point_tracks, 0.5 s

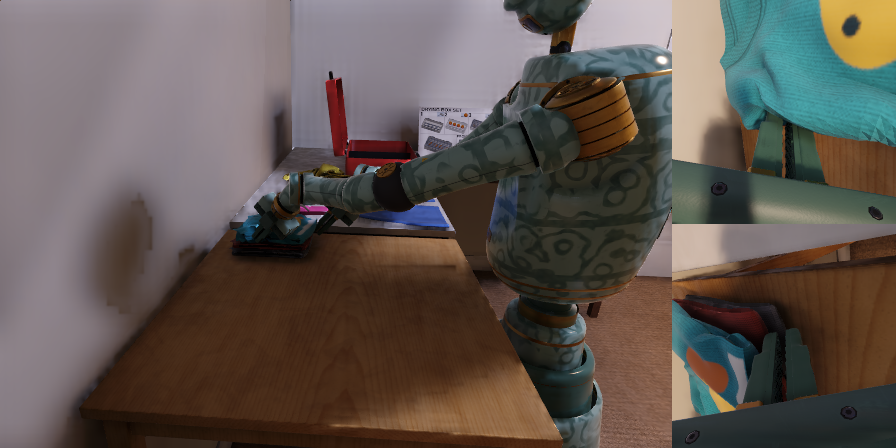R -51 16 1234, -66 69 29, 75 64 20, 6. L -206 32 1101, -59 55 58, 64 77 -8, 5. Base. Camera 485, 2 -93 -35
0: (344.9, 200.0, 1.199)
1: (314.6, 225.6, 1.231)
2: (321.1, 231.0, 1.237)
10: (281.0, 209.3, 1.031)
11: (260.5, 238.8, 1.100)
12: (254.7, 231.5, 1.102)
base: (0.000, 0.000, 0.000)

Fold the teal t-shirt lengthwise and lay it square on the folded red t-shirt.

0: (352.7, 198.4, 1.196)
1: (321.9, 223.9, 1.229)
2: (328.9, 229.8, 1.235)
10: (279.8, 213.8, 1.002)
11: (259.3, 244.1, 1.071)
12: (252.6, 235.9, 1.073)
